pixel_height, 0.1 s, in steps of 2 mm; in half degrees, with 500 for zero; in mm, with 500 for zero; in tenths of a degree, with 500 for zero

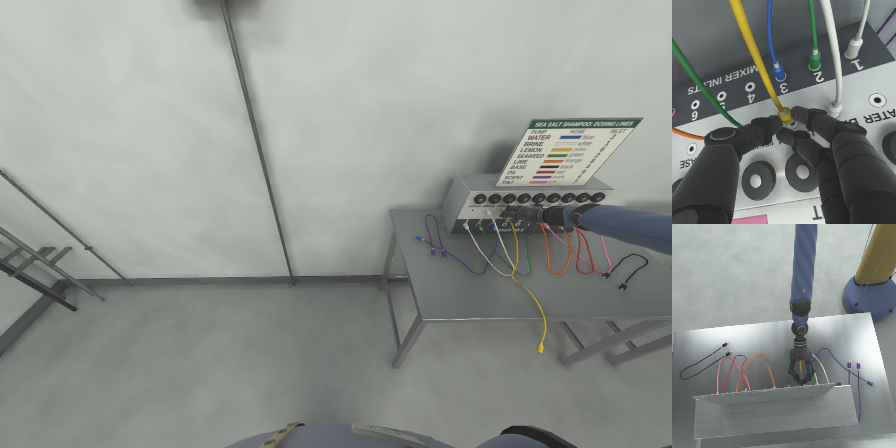R 827 705 812, 3 64 77, -94 -25 25, 0, tips 0 -13 176, 15 17 178, -15 0 174. Base. Camera 1746, 0 68 73, 100 1 0

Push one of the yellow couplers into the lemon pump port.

R508213521500501499500t500508497i500484493m500500500
